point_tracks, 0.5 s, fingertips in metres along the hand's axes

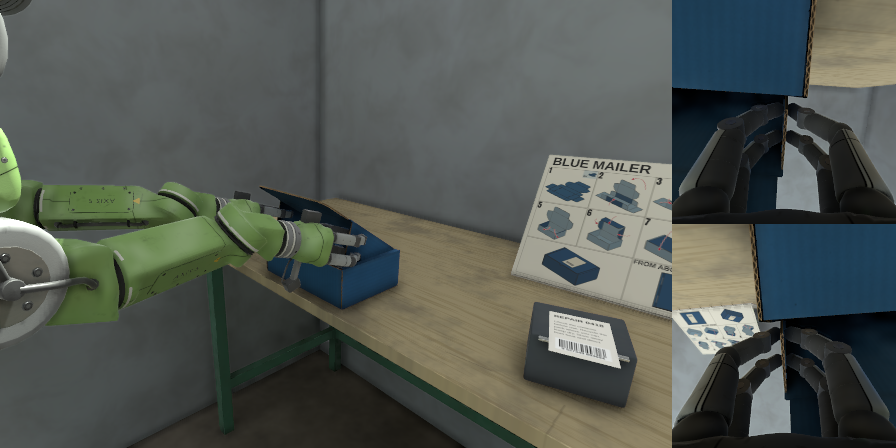R 33 41 751, 72 10 69, -64 -27 72, 1, tips 18 -9 146, 18 8 146, -18 9 147, -18 -8 147. L -119 -7 911, 70 9 71, -69 -17 70, 1, tips 18 9 147, 18 -8 147, -18 -9 147, -18 8 147. Base. Camera 1165, 1 -96 -28
0: (303.4, 240.3, 0.668)
1: (356.4, 246.5, 0.743)
2: (348.8, 243.1, 0.758)
3 thumb: (0.018, -0.009, 0.146)
4 index: (0.018, 0.008, 0.146)
5 middle: (-0.018, 0.009, 0.147)
6 ring: (-0.018, -0.008, 0.147)
10: (237.3, 214.1, 0.826)
11: (280.3, 219.1, 0.918)
12: (285.8, 220.6, 0.904)
13 thumb: (0.018, 0.009, 0.147)
14 index: (0.018, -0.008, 0.147)
15 middle: (-0.018, -0.009, 0.147)
16 ring: (-0.018, 0.008, 0.147)
base: (0.000, 0.000, 0.000)

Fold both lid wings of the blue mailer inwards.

0: (303.9, 240.4, 0.669)
1: (364.7, 250.3, 0.728)
2: (341.9, 240.0, 0.774)
3 thumb: (0.018, -0.034, 0.146)
4 index: (0.018, 0.031, 0.146)
5 middle: (-0.018, 0.031, 0.146)
6 ring: (-0.018, -0.032, 0.146)
10: (237.8, 214.3, 0.827)
11: (277.2, 218.4, 0.929)
12: (289.8, 221.9, 0.894)
13 thumb: (0.018, 0.024, 0.146)
14 index: (0.018, -0.021, 0.147)
15 middle: (-0.018, -0.020, 0.146)
16 ring: (-0.018, 0.021, 0.147)
